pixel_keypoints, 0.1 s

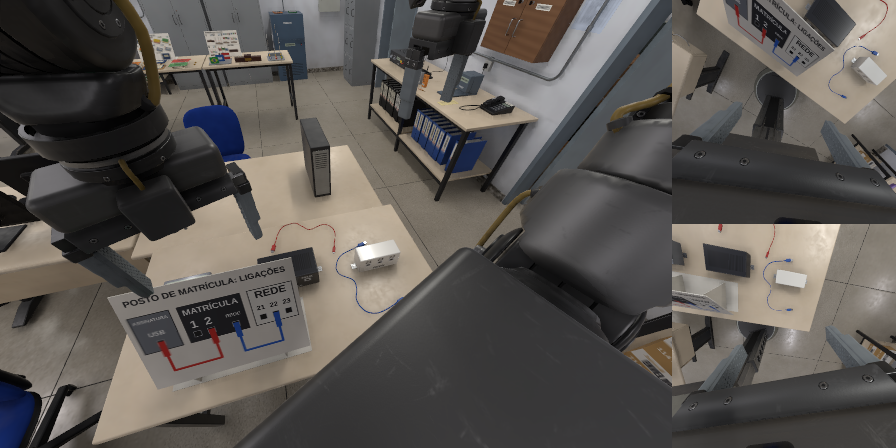R 165 -220 409, 0 66 75, 79 -46 41, 110. L -148 32 252, 0 66 75, 79 -46 41, 110. Base. Head -38 48. Camera 836, 0 -66 -75

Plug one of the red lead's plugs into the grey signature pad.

R616181499 L294398499 B500500493
